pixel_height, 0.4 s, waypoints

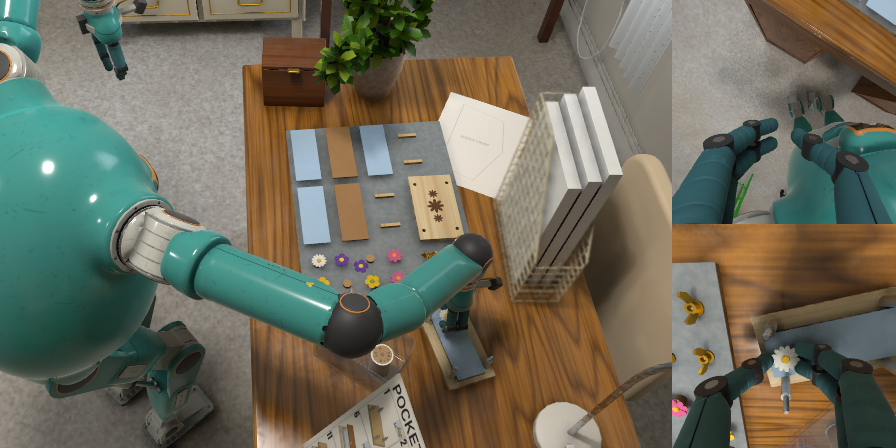R 283 1236 595, 1 100 0, 16 0 -99, 22, tips 0 -20 145, 12 20 146, -12 19 146. L -372 951 960, -1 100 0, 51 0 -86, 14, tips 0 16 146, 12 -14 147, -12 -14 147. Base. Camera 1271, 4 84 54, 100 -5 0

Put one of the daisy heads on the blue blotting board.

R446313035500500500504t500498500i500502500m500503500 L116066321500500500501t500501500i500499500m500499500 B500500500
